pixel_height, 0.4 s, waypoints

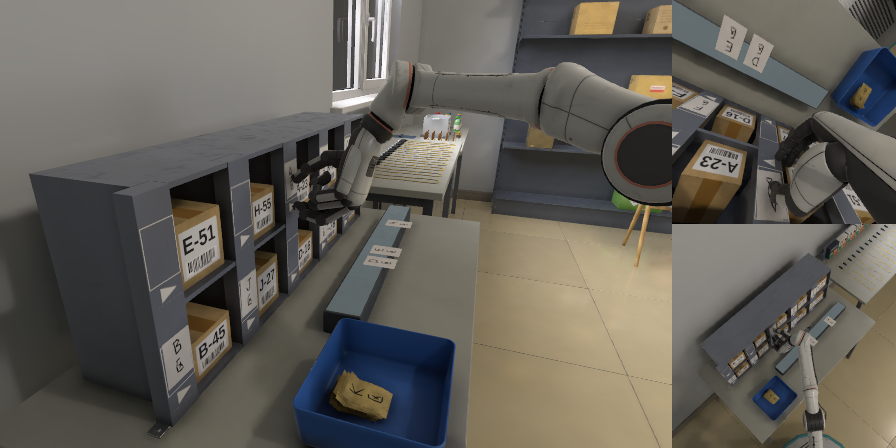R -66 242 805, -89 32 32, 19 90 -39, 36, tips 22 35 175, 33 93 178, 9 93 178, -14 57 94, -30 56 84. Base. Camera 485, 0 36 93, 100 -1 0

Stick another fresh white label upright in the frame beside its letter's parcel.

R302190248500499500512t496488503i500500500m500500500r500500500l501500499 B500500500
